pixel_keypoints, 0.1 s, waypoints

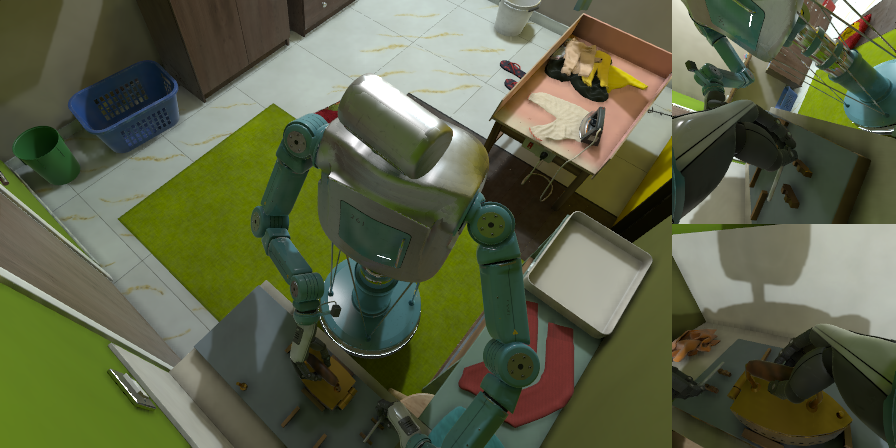R -38 371 1067, 49 75 44, -68 65 -35, 22, tips 14 27 124, 23 64 125, 6 63 125. L 129 505 1097, -37 36 85, 37 90 -22, 3, tips 16 -37 124, 23 -52 124, 7 -59 126. Base. Camera 1274, 1 -49 -87

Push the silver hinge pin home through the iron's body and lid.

R460672499489710497482723502t504519495i499490497m500493497 L572788501549790501547781499t499489496i499503499m499509496 B500500500
